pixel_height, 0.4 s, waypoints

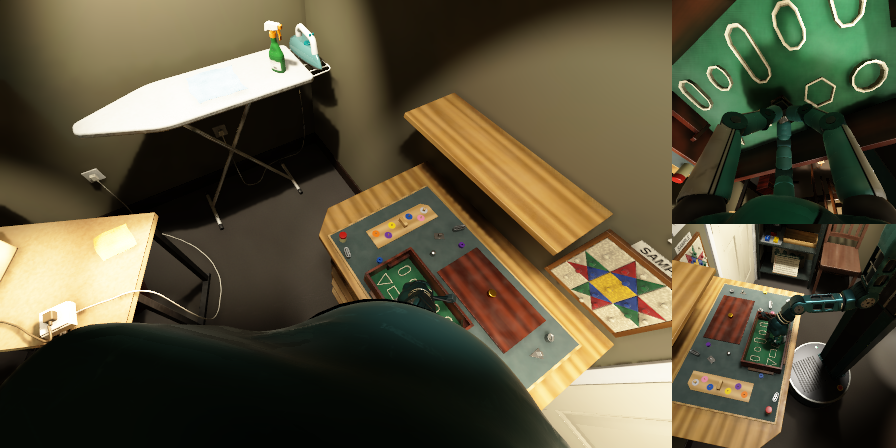R 219 869 229, -1 100 9, -50 7 -86, 6, tips 0 -11 152, 10 6 152, -10 6 152. Base. Camera 918, 0 86 52, 100 0 0

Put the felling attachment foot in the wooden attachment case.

R405305041498500499494t499507497i498497499m507492496 B500500500
